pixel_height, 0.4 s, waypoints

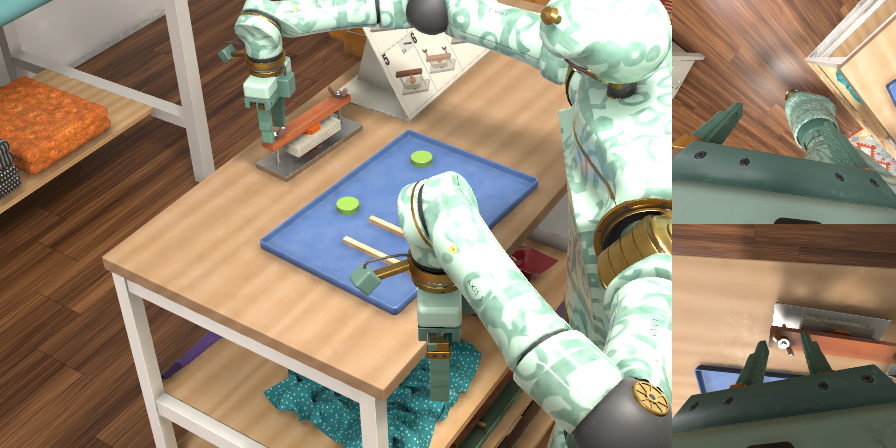R -176 1007 1598, 0 100 -1, 33 1 94, 45. L 67 879 880, 0 100 0, 8 0 100, 110. Base. Camera 1098, -4 61 79, 100 6 0

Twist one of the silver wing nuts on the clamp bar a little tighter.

R276112119499483501500 L439353219500500500500 B500500500
